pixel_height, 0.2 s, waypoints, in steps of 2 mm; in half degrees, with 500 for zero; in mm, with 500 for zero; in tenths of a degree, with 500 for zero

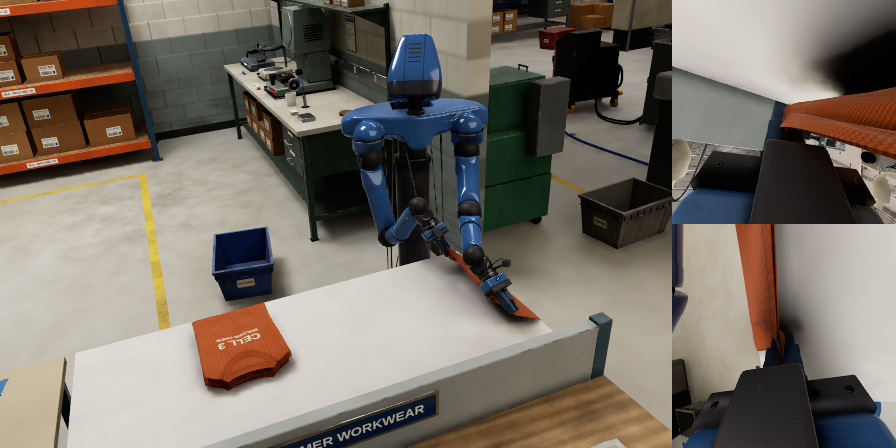R 361 1150 1968, 48 80 -36, -87 37 -32, 7. L 508 1147 1559, 46 57 -68, 78 9 61, 7. Base. Camera 2022, -4 45 89, 100 8 0

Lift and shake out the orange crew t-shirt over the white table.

R447252436500500500493 L512308437500500500493 B521442499
